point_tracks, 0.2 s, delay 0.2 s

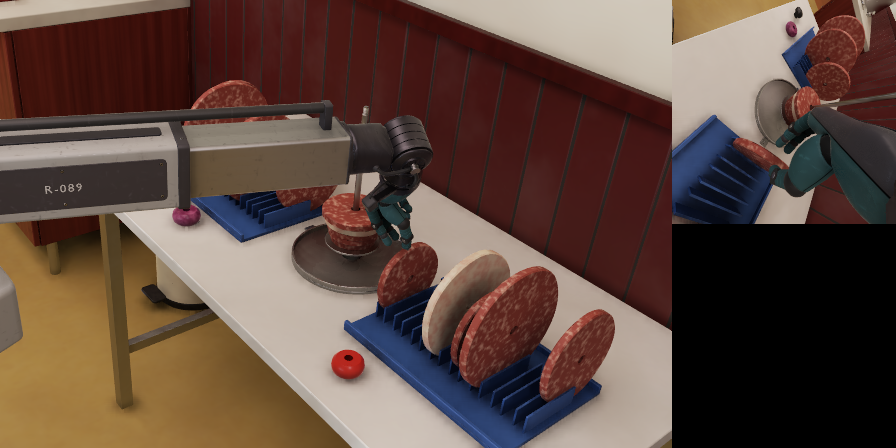R 106 26 1358, 37 80 47, -54 -23 81, 27, tips 15 27 122, 24 69 123, 6 68 123, -8 31 78, -18 32 70. Base. Camera 886, 7 -85 -52
0: (372.7, 180.4, 1.301)
1: (405.1, 241.8, 1.339)
2: (388.6, 235.1, 1.377)
3: (0.015, 0.027, 0.122)
4: (0.024, 0.069, 0.123)
5: (0.006, 0.068, 0.123)
6: (-0.008, 0.031, 0.078)
7: (-0.018, 0.032, 0.070)
base: (0.000, 0.000, 0.000)

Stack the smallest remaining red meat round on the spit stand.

0: (377.7, 198.3, 1.327)
1: (409.4, 258.1, 1.365)
2: (393.0, 251.0, 1.403)
3: (0.014, 0.027, 0.122)
5: (0.007, 0.069, 0.123)
